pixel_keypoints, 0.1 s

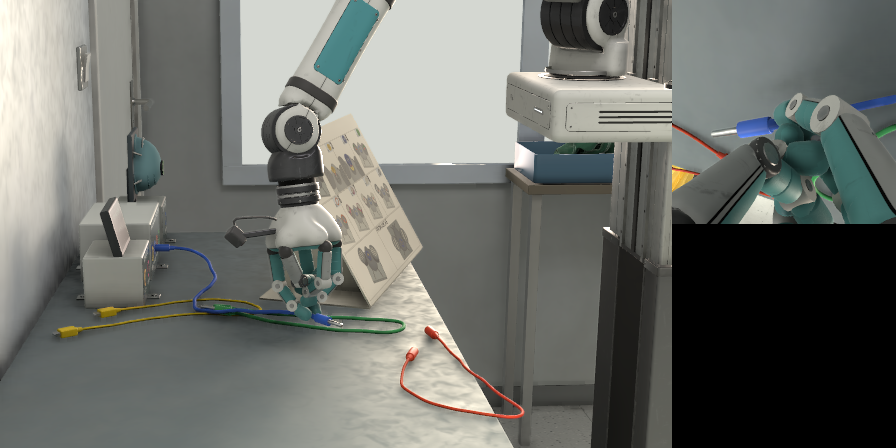R -33 121 1543, 12 99 6, 54 -11 83, 16, tips 0 31 91, 7 -7 145, 2 9 146, 7 -4 125, 18 4 107. Base. Camera 515, 1 -98 -22

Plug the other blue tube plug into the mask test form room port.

R453467501459596503471590501t500496508i495506497m498492496r502491490l503503491 B500500500
